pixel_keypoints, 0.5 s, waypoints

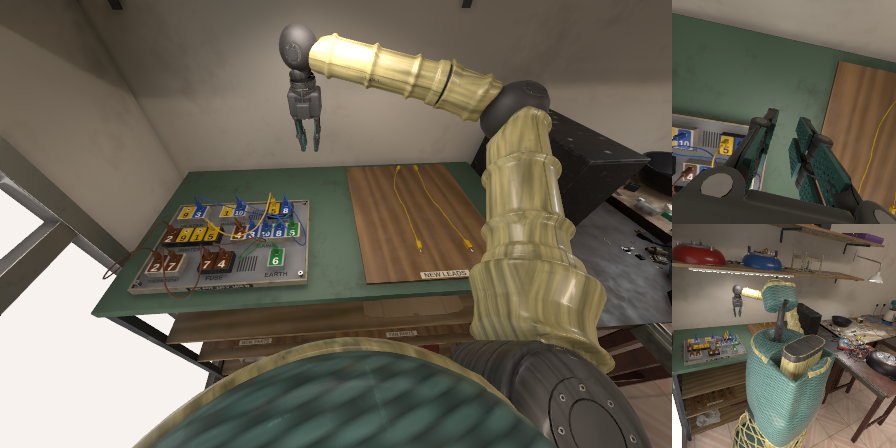R -79 -250 681, 2 61 79, 100 2 -4, 26. Base. Head -22 46. Camera 524, 0 -69 -72

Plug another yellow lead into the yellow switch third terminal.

R526341595521376613535376605 E501500
